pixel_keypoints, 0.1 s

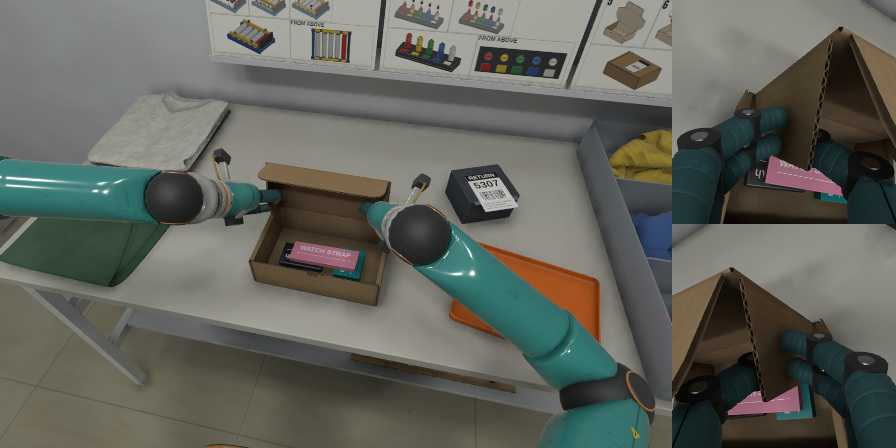R 83 -13 692, -7 -11 99, 88 46 11, 0, tips 0 -8 146, 12 5 146, -12 9 146. L -126 -44 728, 37 -4 93, 91 -17 -38, 0, tips 0 8 146, 12 -5 145, -12 -8 146. Base. Camera 1477, -1 -65 -76

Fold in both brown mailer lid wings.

R562518507539493502549499504t500521488i500486494m500483493 L389479511436470504427473505t500479489i500510495m500517492 B500500500
